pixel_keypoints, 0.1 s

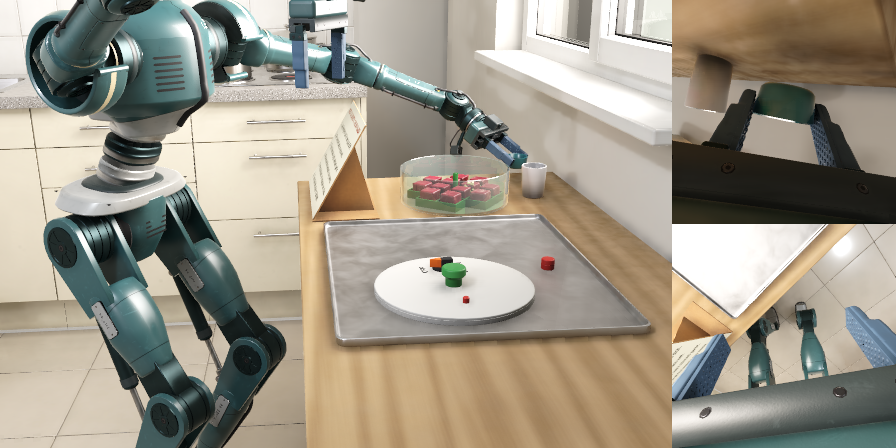R -25 -240 1259, 2 95 31, -47 29 -83, 110. L 426 -157 1845, 65 66 -39, 67 -24 70, 52. Base. Camera 492, -2 -95 -31

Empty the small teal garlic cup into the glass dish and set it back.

R482163500 L640370503684412502669420505 B500500500
